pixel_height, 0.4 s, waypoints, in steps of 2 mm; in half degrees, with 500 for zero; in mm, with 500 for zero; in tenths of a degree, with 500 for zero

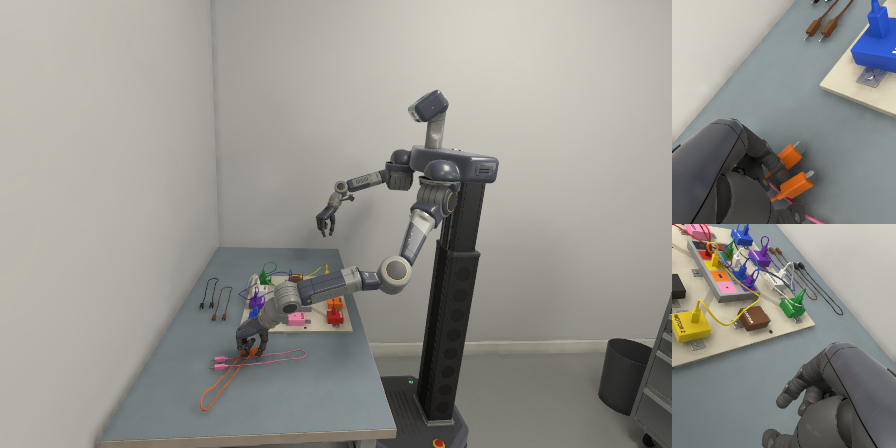R -13 521 1664, 9 99 -11, -75 0 -66, 11, tips 15 28 124, 15 65 126, 6 44 74, -10 41 66, -22 39 59. L -209 667 929, 1 100 3, 96 0 -27, 10, tips 15 -30 124, 16 -65 126, 6 -44 74, -10 -40 66, -22 -39 60. Base. Camera 1485, 1 27 96, 100 -5 0

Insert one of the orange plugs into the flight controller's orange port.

Rt500500500i500500500m500500500r500500500l501501499 L253351407500500500501t500500500i500500500m500501499r500500500l500500500 B500500500
